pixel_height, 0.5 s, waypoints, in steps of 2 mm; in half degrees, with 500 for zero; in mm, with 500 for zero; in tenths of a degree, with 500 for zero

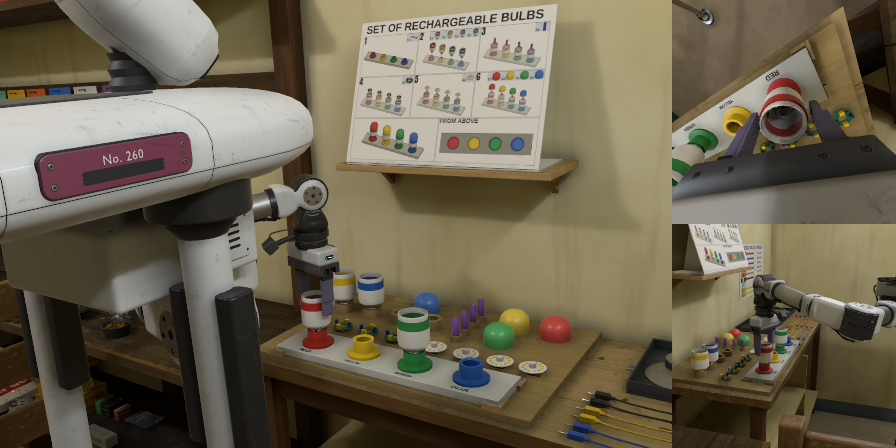R -70 464 1266, 0 100 -1, -60 0 80, 68. Base. Camera 1378, -2 23 97, 100 6 0

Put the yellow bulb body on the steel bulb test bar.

R314283477501500498497 B500500500
